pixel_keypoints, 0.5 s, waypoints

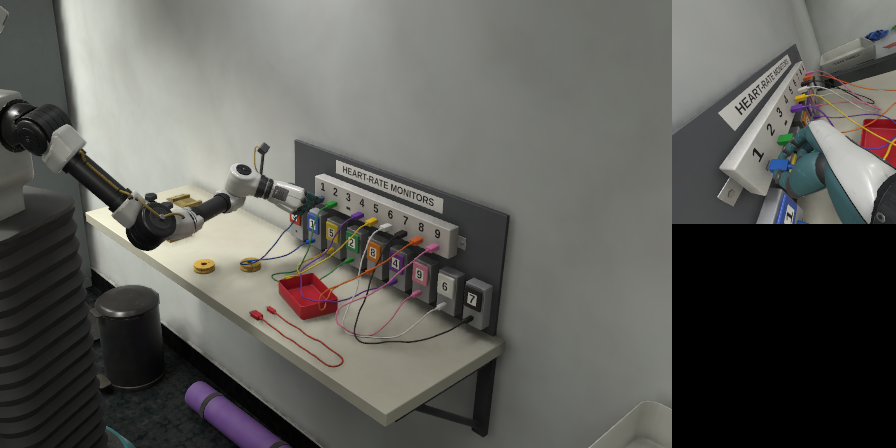R -58 -70 2053, 66 17 73, 67 31 -68, 5, tips 14 34 124, 16 61 126, 7 46 63, -10 43 56, -22 42 51. Base. Camera 1829, 1 -91 -41

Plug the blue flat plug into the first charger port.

R449444504479456501483458503t504531486i506465483m500500500r500500500l500499501 B500500500
